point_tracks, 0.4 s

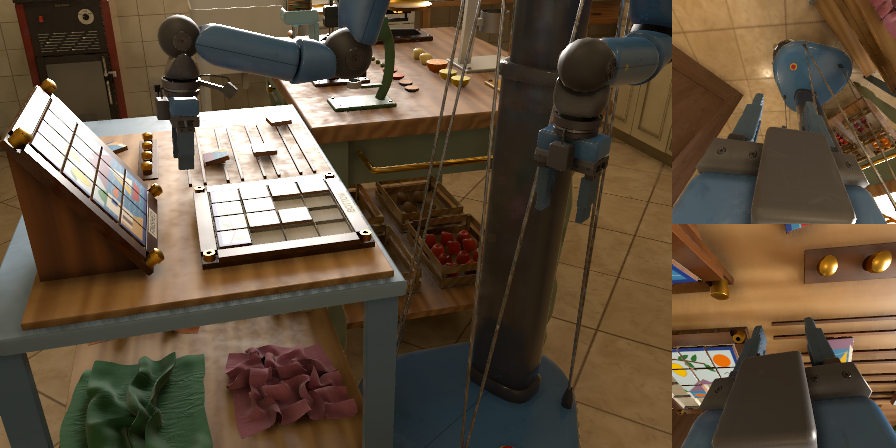R -291 -128 1236, -7 90 43, -35 -42 84, 56. L 357 -27 1019, 2 89 46, -70 -32 63, 56. Base. Camera 1399, -1 -89 -46
0: (180.5, 94.1, 1.185)
1: (185.6, 163.0, 1.204)
2: (179.4, 149.6, 1.268)
10: (573.8, 133.4, 0.963)
11: (540.1, 198.8, 1.043)
12: (585.0, 213.4, 0.995)
base: (0.000, 0.000, 0.000)

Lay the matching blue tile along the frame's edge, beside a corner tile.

0: (126.1, 94.6, 1.193)
1: (130.7, 163.1, 1.212)
2: (125.2, 149.7, 1.274)
10: (573.6, 133.4, 0.963)
11: (540.0, 198.8, 1.043)
12: (584.9, 213.4, 0.994)
